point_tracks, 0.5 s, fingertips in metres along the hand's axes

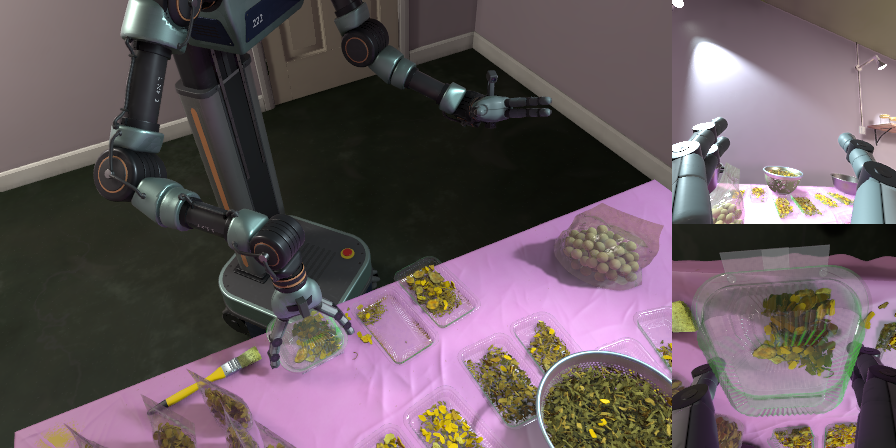R -47 222 979, 20 82 53, 88 -39 26, 126, tips 0 -74 145, 12 75 145, -12 75 146. L 355 -232 1060, 9 21 -97, -99 9 -7, 121, tips 0 69 145, 12 -69 147, -12 -68 147. Camera 1613, -10 -70 -71
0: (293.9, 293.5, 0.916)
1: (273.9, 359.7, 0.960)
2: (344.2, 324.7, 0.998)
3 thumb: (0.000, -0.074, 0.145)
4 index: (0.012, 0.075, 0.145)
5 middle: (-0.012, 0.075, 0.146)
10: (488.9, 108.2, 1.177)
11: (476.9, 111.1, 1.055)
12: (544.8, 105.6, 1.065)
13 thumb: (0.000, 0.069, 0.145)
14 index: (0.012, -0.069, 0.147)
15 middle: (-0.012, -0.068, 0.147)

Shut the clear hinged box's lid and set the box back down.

0: (293.9, 294.0, 0.916)
1: (276.2, 359.1, 0.962)
2: (342.3, 326.0, 0.998)
3 thumb: (0.000, -0.068, 0.147)
4 index: (0.012, 0.070, 0.147)
5 middle: (-0.012, 0.071, 0.147)
10: (489.3, 108.5, 1.178)
11: (477.3, 111.4, 1.056)
12: (545.2, 105.8, 1.066)
14 index: (0.012, -0.070, 0.147)
15 middle: (-0.012, -0.069, 0.147)
